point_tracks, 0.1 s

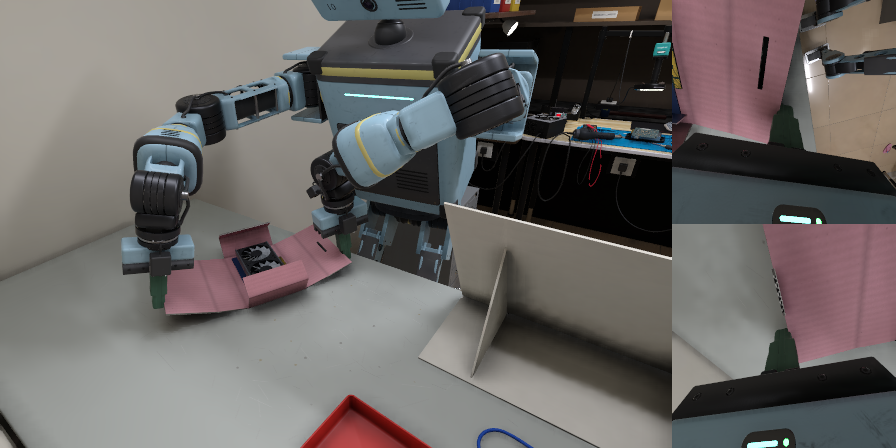R -325 139 705, -17 91 37, 87 -4 49, 0. L 21 66 873, 12 85 51, 88 -33 34, 0. Base. Camera 497, -4 -88 -48
0: (157.4, 240.5, 0.660)
1: (151.5, 299.9, 0.700)
2: (163.5, 298.5, 0.710)
10: (338.0, 206.0, 0.812)
11: (348.0, 250.7, 0.876)
12: (340.3, 253.8, 0.870)
base: (0.000, 0.000, 0.000)

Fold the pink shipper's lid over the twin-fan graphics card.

0: (164.2, 231.8, 0.658)
1: (155.7, 291.9, 0.696)
2: (167.6, 290.8, 0.706)
10: (337.2, 206.0, 0.811)
11: (346.9, 250.8, 0.875)
12: (339.1, 254.0, 0.868)
